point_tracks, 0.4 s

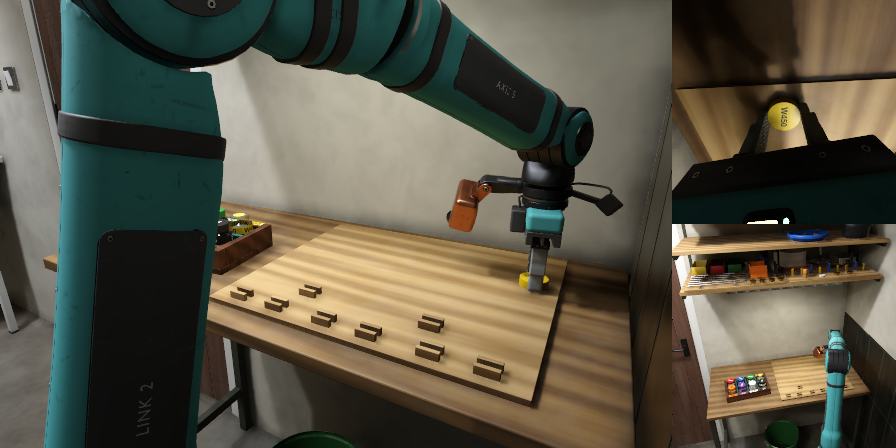R 320 85 695, 2 95 31, -36 30 -88, 41. Camera 331, -2 -95 -31
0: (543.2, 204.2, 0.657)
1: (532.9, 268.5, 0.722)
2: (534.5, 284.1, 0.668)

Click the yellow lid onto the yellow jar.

0: (536.2, 156.3, 0.641)
1: (526.4, 227.4, 0.702)
2: (527.3, 237.9, 0.656)
